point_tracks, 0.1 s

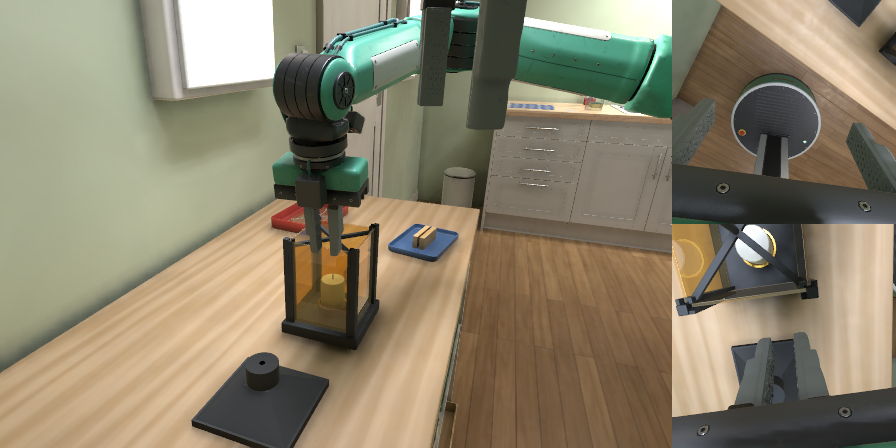R -14 27 603, 5 87 50, 95 12 -30, 17. L 84 -90 317, -1 93 36, -7 -36 93, 110. Camera 434, 1 -93 -37
0: (318.7, 159.9, 0.543)
1: (312.0, 241.0, 0.608)
2: (337.8, 244.5, 0.597)
10: (473.5, -104.2, 0.274)
11: (428.5, 89.5, 0.378)
12: (489.2, 108.6, 0.257)

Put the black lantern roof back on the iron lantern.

0: (291.9, 182.4, 0.517)
1: (284.5, 267.9, 0.575)
2: (311.6, 271.9, 0.565)
10: (474.3, -104.0, 0.274)
11: (429.0, 89.5, 0.378)
12: (489.7, 108.7, 0.257)
